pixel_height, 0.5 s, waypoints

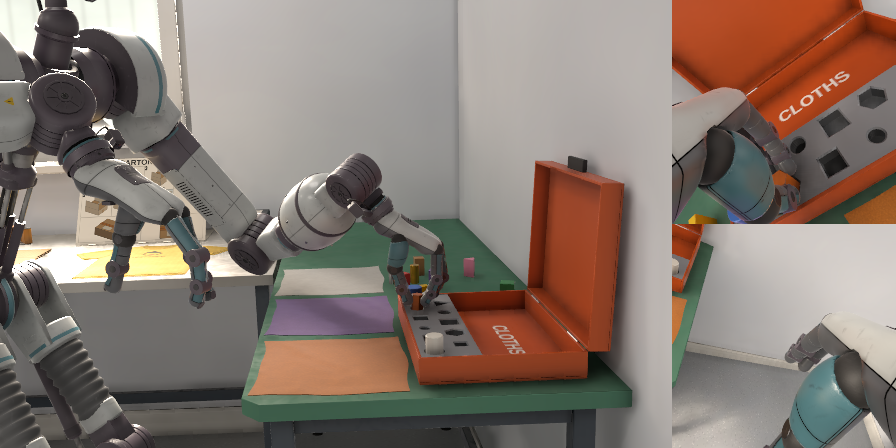R -242 238 913, 0 100 0, 91 0 -41, 119, tips 21 -14 152, 30 130 154, 6 130 155. L 141 390 1340, 0 100 1, -100 0 2, 11, tips 22 -40 153, 30 -71 154, 5 -72 154. Camera 461, -1 18 98, 100 4 0

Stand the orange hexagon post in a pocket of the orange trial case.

R156284223t500500500i500500500 L417295071500500500502t500501501i500499501m500499500
